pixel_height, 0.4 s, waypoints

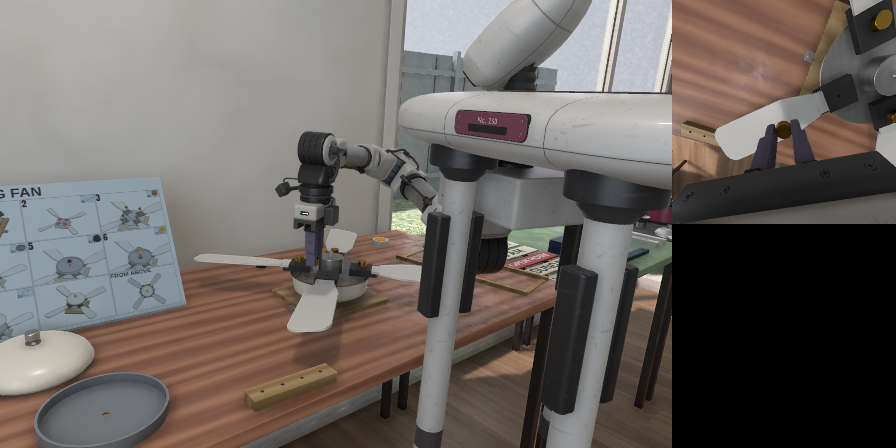R -32 328 967, 0 100 0, 34 0 94, 20. Base. Camera 490, 1 25 97, 100 -4 0

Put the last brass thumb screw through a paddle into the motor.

R324250152500432500492 B500500500
